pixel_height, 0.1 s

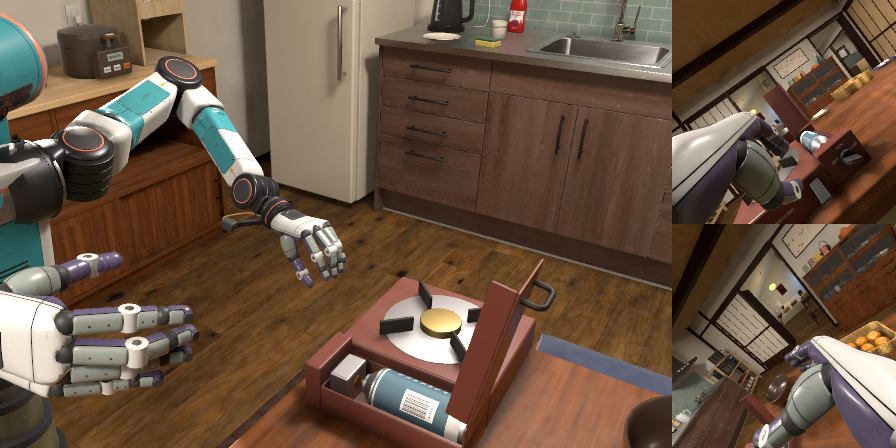R -155 274 423, 70 14 70, 71 4 -71, 93, tips 15 -10 122, 21 103 119, 4 105 123, -13 105 119, -28 101 98. L -31 578 939, 38 80 -47, -57 60 56, 45, tips 15 -18 122, 21 -78 124, 4 -78 123, -13 -78 120, -28 -80 107. Camera 721, 0 45 89, 100 0 0

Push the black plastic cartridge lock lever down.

R140290447500500500500 L315262167498500499501t500500500i500500500m500500500l500500500
